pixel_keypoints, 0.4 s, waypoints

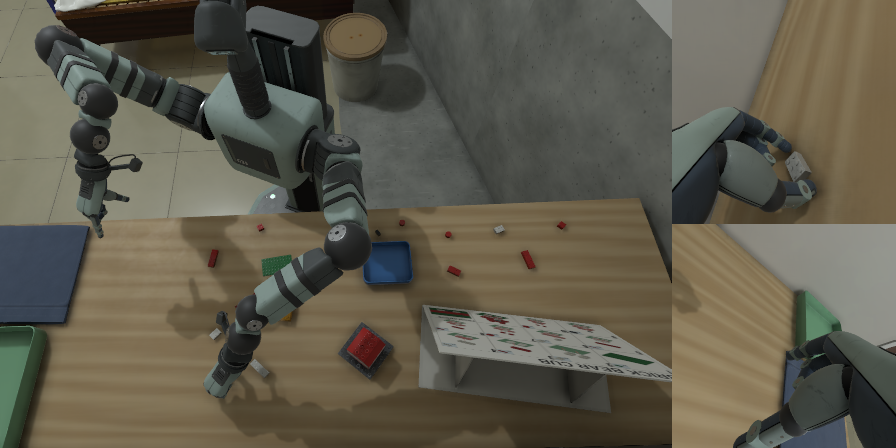R -515 -17 963, 4 42 91, -40 84 -37, 61, tips 13 -11 103, 13 89 104, 5 37 62, -9 33 55. L -258 365 973, 1 45 89, 65 -68 34, 22, tips 13 -15 104, 13 -63 106, 6 -36 62, -8 -34 55. Base. Camera 1037, -4 -42 -91

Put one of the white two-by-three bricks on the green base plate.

R247449500289464501266512499t500500500i501500500m500500500r500500500 L375722500395723499383741501t500495499i500505499m500500499r500500499
